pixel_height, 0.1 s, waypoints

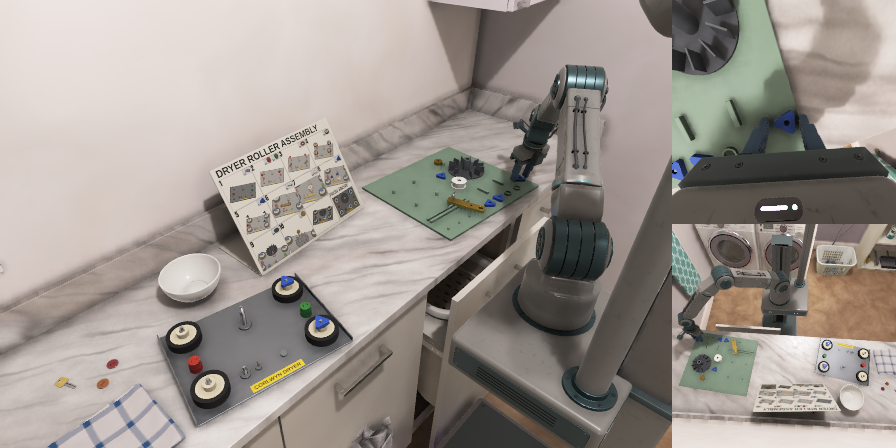R 582 794 1339, -8 98 18, 90 -1 44, 42. Base. Camera 821, -2 59 81, 100 4 0

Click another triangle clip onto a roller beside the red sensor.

R519175028500499500460 B501500500
